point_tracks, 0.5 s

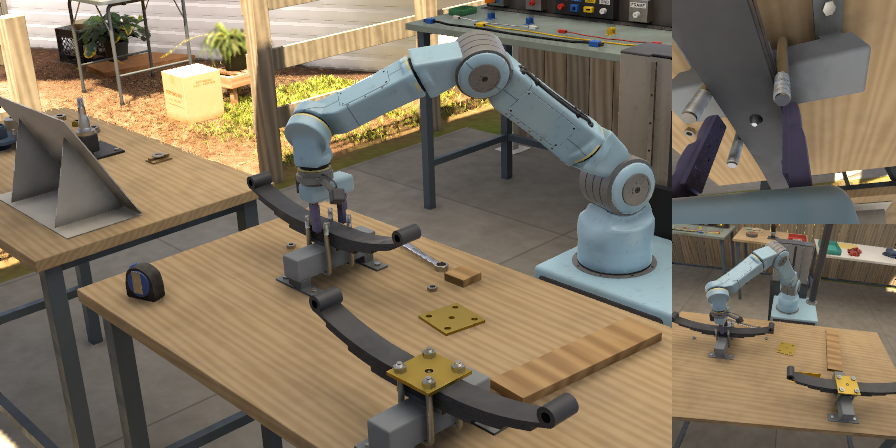R -33 2 1918, 7 93 36, -77 28 -57, 52. Camera 824, -7 -93 -37
0: (313.2, 164.3, 1.875)
1: (332.5, 218.7, 1.939)
2: (303.0, 229.2, 1.898)

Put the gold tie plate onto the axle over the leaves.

0: (312.3, 155.0, 1.868)
1: (331.9, 210.2, 1.931)
2: (302.2, 220.4, 1.890)
